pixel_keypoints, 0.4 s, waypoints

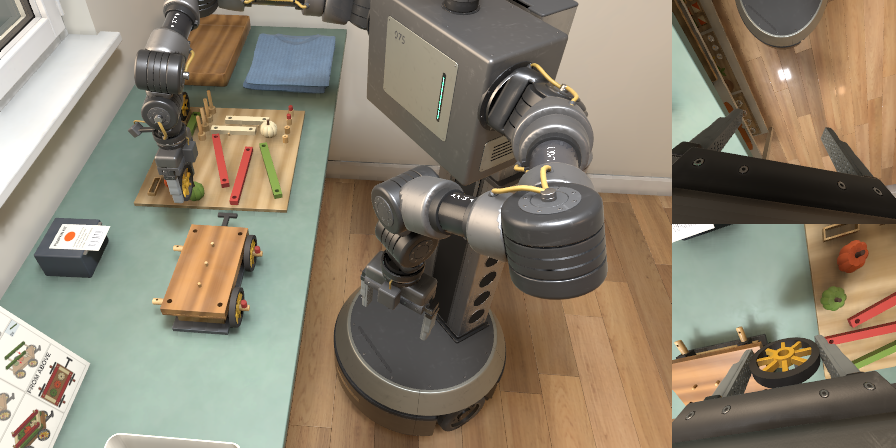R -345 -91 1255, 0 69 72, 8 -72 69, 83. L 106 162 983, 0 69 72, 81 42 -41, 110. Base. Camera 1761, 0 -69 -72

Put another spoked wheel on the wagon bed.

R344419443350505449360460446 L565572500591663500529608500 B501500500
